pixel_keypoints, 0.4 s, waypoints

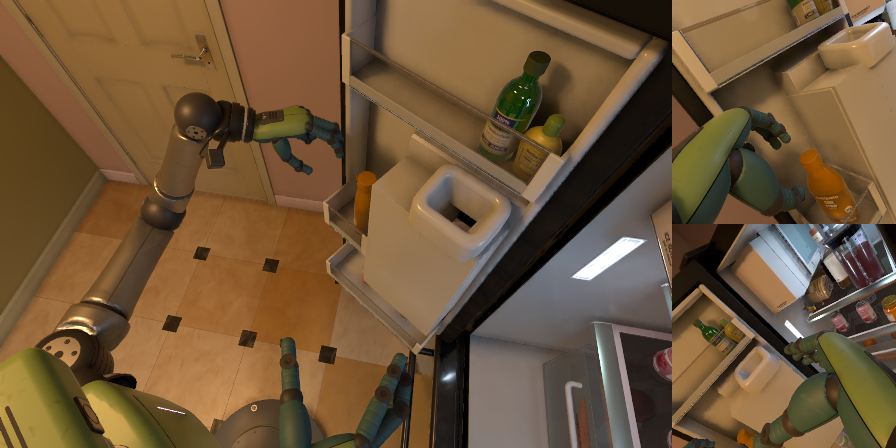R 7 139 390, 17 -75 64, 99 12 -12, 96, tips 15 -12 123, 21 106 124, 4 106 125, -13 107 122, -28 104 102. L -26 -120 695, 57 47 67, -81 46 36, 54, tips 15 -13 124, 23 -81 125, 7 -81 125, -10 -40 66, -21 -39 60. Camera 1901, -2 -52 -86

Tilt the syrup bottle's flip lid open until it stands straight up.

R483884500 L474359490486422518524404513t500500500i500500500m500500500r500500499l500500500
